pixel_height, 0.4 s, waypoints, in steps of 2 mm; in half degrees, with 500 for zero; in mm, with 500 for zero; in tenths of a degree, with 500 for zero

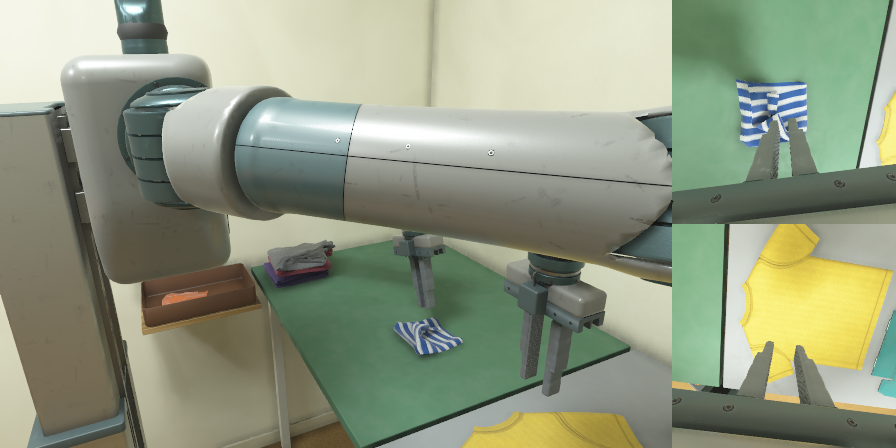R 287 442 555, 0 100 0, 40 0 -92, 31. L 200 541 963, 13 96 -25, 55 -28 -79, 14. Base. Camera 1414, -1 33 94, 100 3 0

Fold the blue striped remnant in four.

R539377486 L436311432526481517496 B500500500
